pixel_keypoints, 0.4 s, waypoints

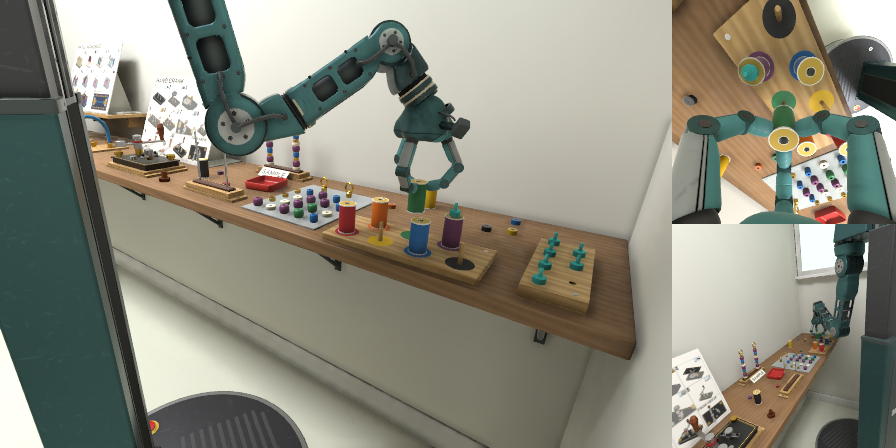R 145 -59 657, -2 93 36, -99 -7 11, 27, tips 0 -22 135, 19 11 135, -18 10 135. Base. Camera 278, 3 -93 -36

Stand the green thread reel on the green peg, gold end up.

R586358511588461511569459509t500507495i488493492m512493492 B500500500
